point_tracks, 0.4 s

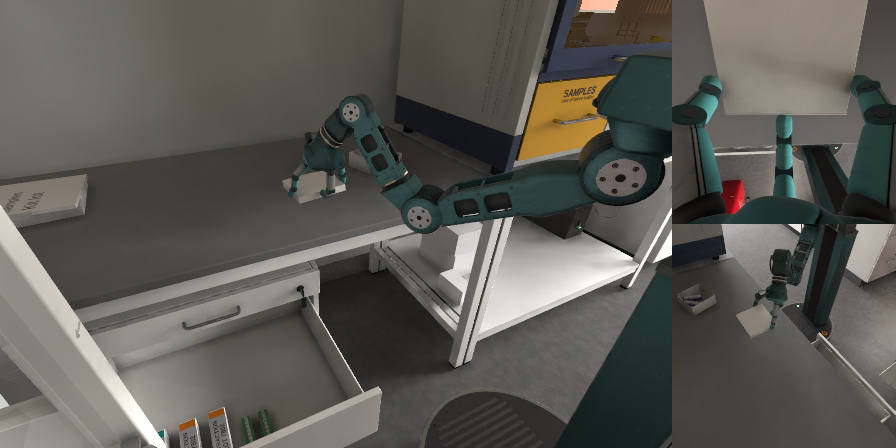R -31 -76 940, -2 75 66, 100 7 -4, 99, tips 0 -84 152, 74 43 151, 3 -2 142. Camera 1338, 0 -85 -52
0: (322.8, 152.9, 0.861)
1: (300.1, 192.3, 0.942)
2: (345.8, 195.2, 0.937)
3: (0.000, -0.084, 0.152)
4: (0.074, 0.043, 0.151)
5: (0.003, -0.002, 0.142)

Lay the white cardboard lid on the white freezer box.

0: (343.7, 135.7, 0.924)
1: (325.5, 176.3, 1.002)
2: (363.2, 175.3, 1.000)
3: (0.000, -0.080, 0.154)
4: (0.068, 0.039, 0.153)
